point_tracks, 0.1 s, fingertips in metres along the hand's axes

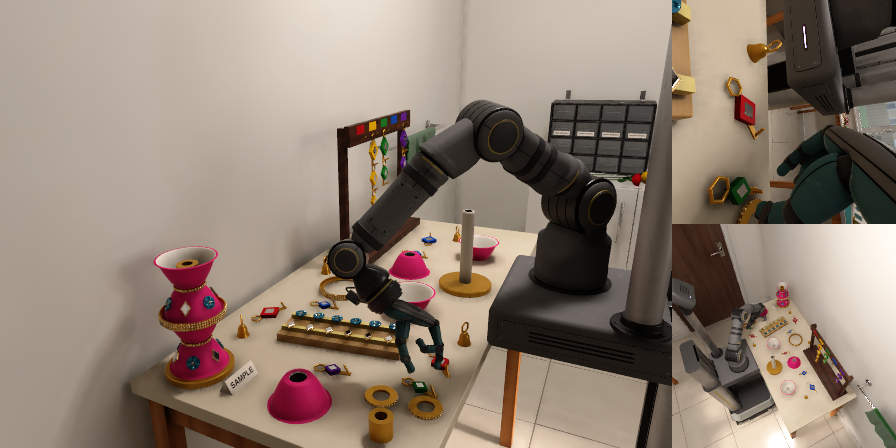R 146 234 848, 11 98 -17, 99 -10 10, 19, tips 13 17 104, 13 61 106, 5 37 62. Base. Camera 537, -3 -95 -31
0: (412.8, 291.2, 0.868)
1: (411.4, 364.8, 0.847)
2: (434.1, 361.9, 0.850)
3 thumb: (0.013, 0.017, 0.104)
4 index: (0.013, 0.061, 0.106)
5 middle: (0.005, 0.037, 0.062)
base: (0.000, 0.000, 0.000)

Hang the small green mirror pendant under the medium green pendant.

0: (410.2, 299.2, 0.872)
1: (408.1, 372.7, 0.851)
2: (430.8, 370.0, 0.854)
3 thumb: (0.012, 0.017, 0.104)
4 index: (0.013, 0.061, 0.105)
